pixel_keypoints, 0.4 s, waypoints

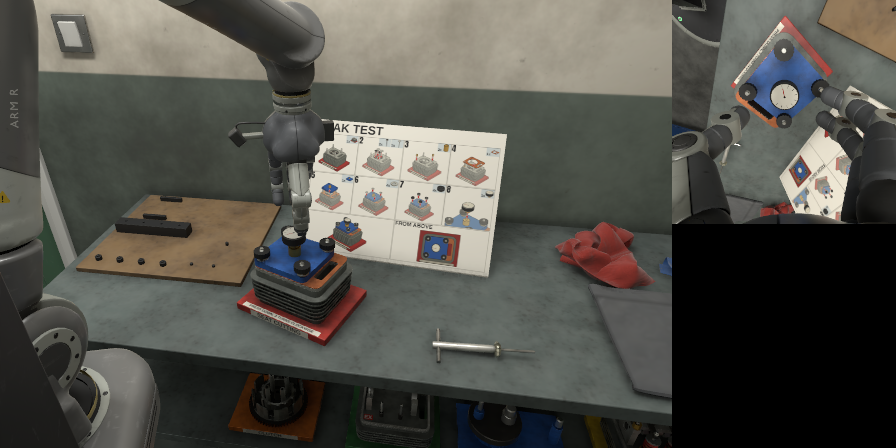R -68 -30 841, 0 86 52, -18 -51 84, 79, tips 0 -53 176, 30 49 178, 0 49 178, -30 118 163. Base. Camera 622, 0 -86 -52

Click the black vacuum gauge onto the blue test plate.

R426333383434467382430424400t500499500i500501500m500501500r500506495 B500500500
